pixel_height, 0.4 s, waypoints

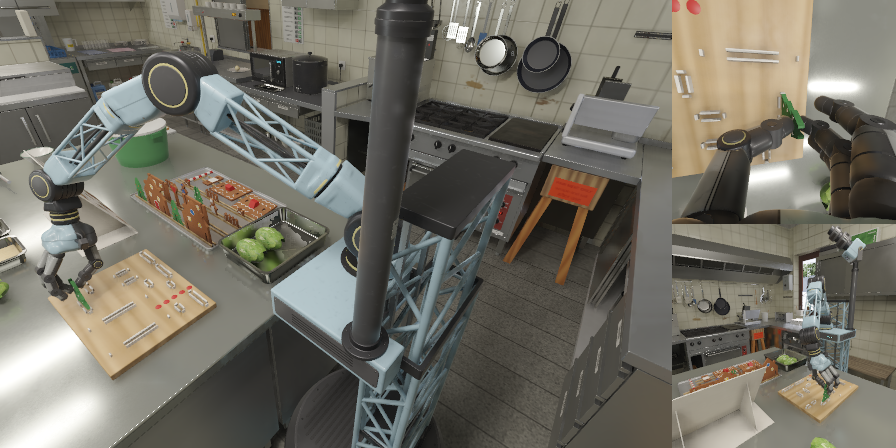R -688 686 681, 0 96 -28, -62 -22 -75, 1, tips 0 1 170, 30 48 179, 0 26 178, -30 48 179. Base. Camera 794, 2 57 82, 100 -3 0

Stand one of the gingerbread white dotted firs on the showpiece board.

R079281105501502501499t500501500i500500500m500493498r500500500 B500500500
